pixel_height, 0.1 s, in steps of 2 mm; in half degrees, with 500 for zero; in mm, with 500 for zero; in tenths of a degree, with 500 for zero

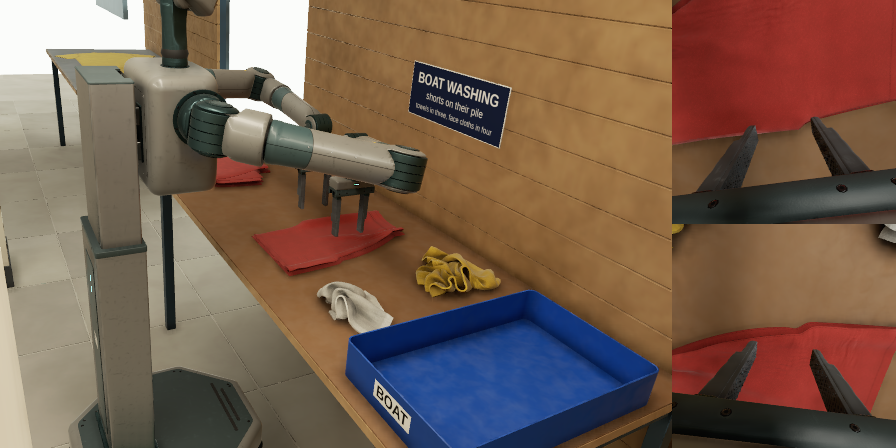R 92 721 1627, 0 100 0, -87 0 -49, 75. L -17 722 1824, 0 100 0, -87 0 -49, 76. Base. Camera 1611, 3 40 92, 100 -8 0

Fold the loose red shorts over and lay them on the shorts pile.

R344240425501501500500 L311213425500500500500 B500500500
